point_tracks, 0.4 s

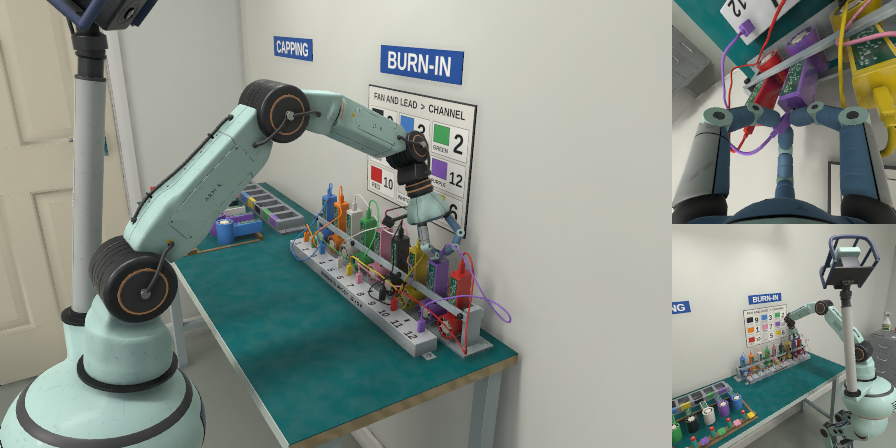R 238 74 1202, 33 94 9, 56 -27 78, 12, tips 0 -13 132, 14 8 132, -10 8 132. Base. Camera 683, -1 -93 -37
0: (424.6, 205.6, 1.191)
1: (438.7, 258.5, 1.190)
2: (444.4, 253.9, 1.215)
3: (0.000, -0.013, 0.132)
4: (0.014, 0.008, 0.132)
5: (-0.010, 0.008, 0.132)
base: (0.000, 0.000, 0.000)

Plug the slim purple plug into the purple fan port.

0: (424.5, 206.4, 1.191)
1: (439.7, 258.3, 1.195)
2: (443.3, 255.4, 1.210)
3: (0.000, -0.008, 0.129)
4: (0.009, 0.005, 0.129)
5: (-0.005, 0.003, 0.128)
